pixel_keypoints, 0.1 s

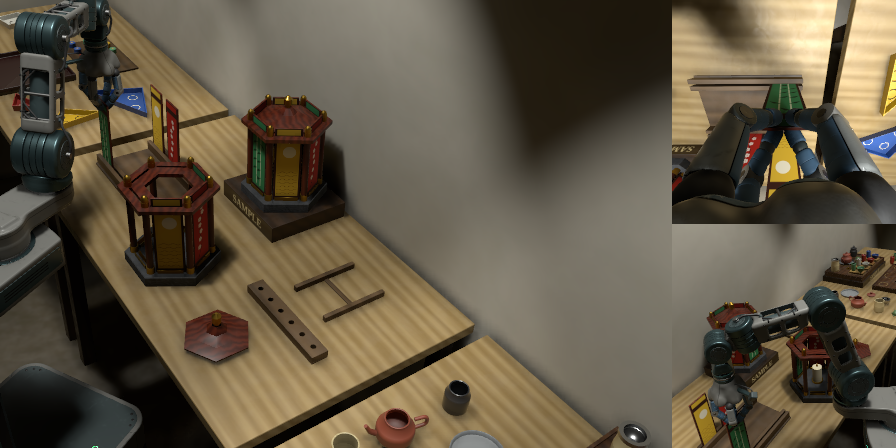R -644 -337 2101, -8 80 60, 16 -58 80, 11, tips 0 -16 158, 16 0 158, 0 14 158, -15 0 158. Base. Camera 1269, 8 -80 -60

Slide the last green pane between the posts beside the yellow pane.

R263253498266316500269311496t500522486i470500479m500469478r533500477 B500500500
